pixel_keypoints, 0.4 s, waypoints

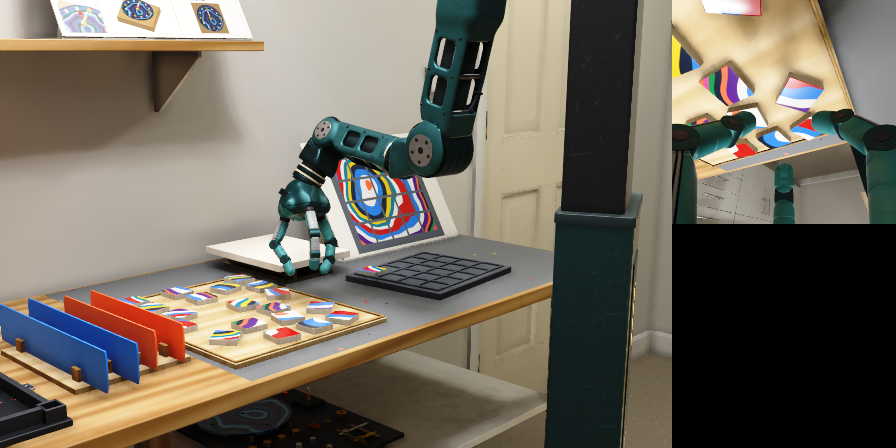R -49 75 1614, 10 98 -20, 96 -15 -25, 57, tips 0 -37 152, 32 18 153, -32 18 152. Base. Camera 479, 0 -98 -19

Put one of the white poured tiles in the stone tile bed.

R444503449432609448477596460t500500500i500500500m500500500 B500500499
